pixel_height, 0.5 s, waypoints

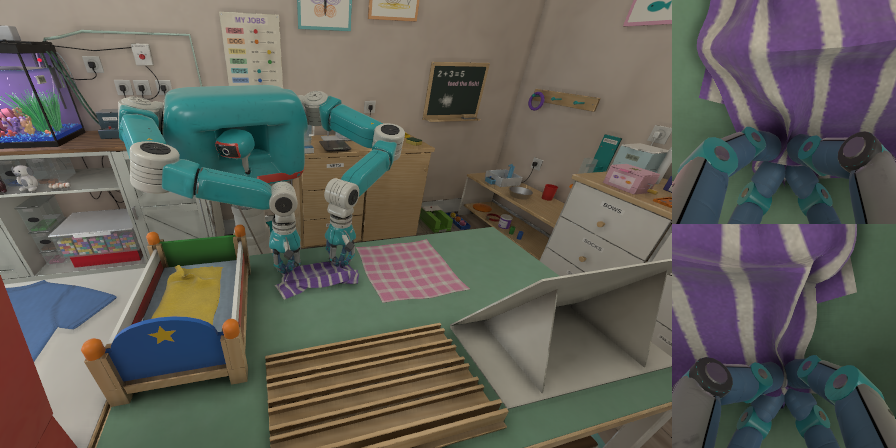R -126 537 683, -2 100 0, -86 -2 51, 4, tips 0 -9 121, 9 0 124, 0 9 124, -9 0 123. L 24 536 720, 0 100 0, -51 0 -86, 7, tips 0 12 122, 12 0 124, 0 -8 123, -10 0 123. Base. Camera 546, 1 50 87, 100 -3 0

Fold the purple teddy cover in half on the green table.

R284259042501501498496t500511493i475500482m500473482r523500484 L340252042500501500493t500486491i473500482m500522484r525500483 B500500500
